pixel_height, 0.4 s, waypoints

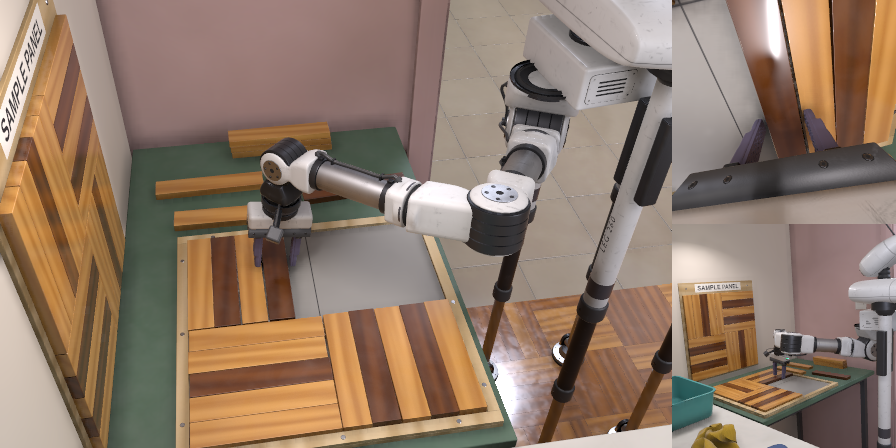R -111 942 961, -12 99 -2, -98 -12 -16, 54. Base. Camera 977, 0 67 75, 100 0 0

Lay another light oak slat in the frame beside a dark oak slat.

R272258034500500500505
